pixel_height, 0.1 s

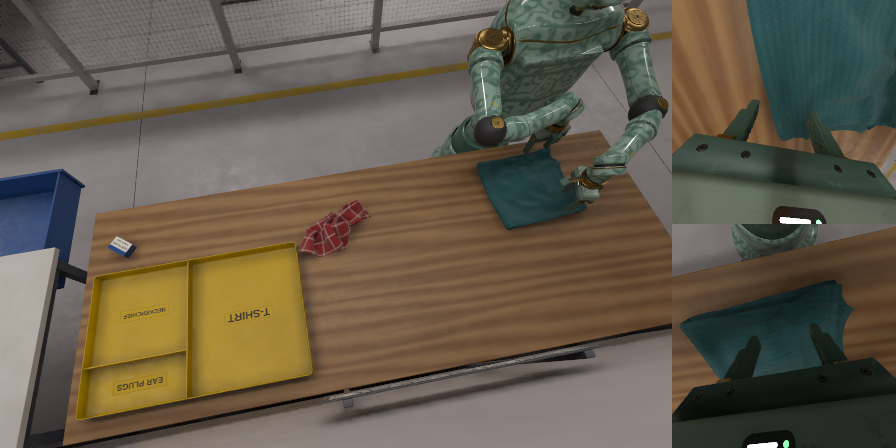R 729 1028 788, 5 100 1, 97 -5 22, 69. L 776 1026 567, 3 100 3, 11 -4 99, 67. Base. Camera 1137, -2 91 42, 100 3 0

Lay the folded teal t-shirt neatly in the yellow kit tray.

R534147109500500498495 L564198110501518498497 B500500500
